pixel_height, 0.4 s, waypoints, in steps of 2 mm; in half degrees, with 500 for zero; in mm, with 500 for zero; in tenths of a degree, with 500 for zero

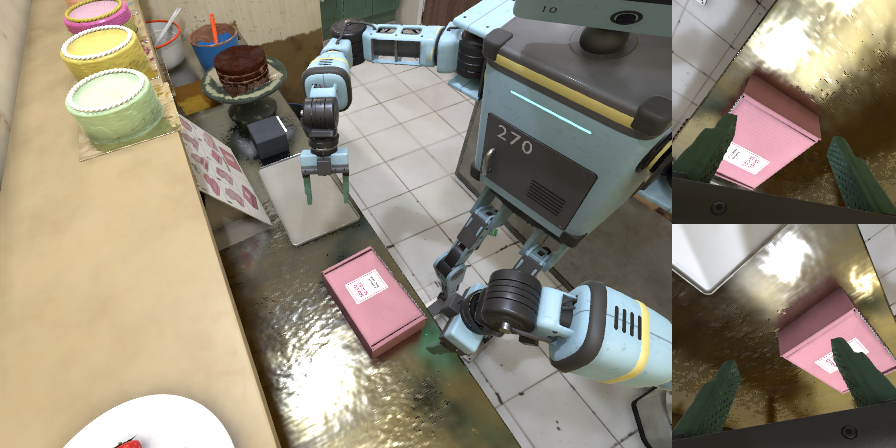R -60 673 596, 0 91 -40, 100 -1 0, 80. L 168 679 256, -25 95 18, -59 0 -81, 80. Base. Camera 1682, -5 79 61, 100 6 0

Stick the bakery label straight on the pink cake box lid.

R327197505500500500500 L450335504500497501500 B500500500
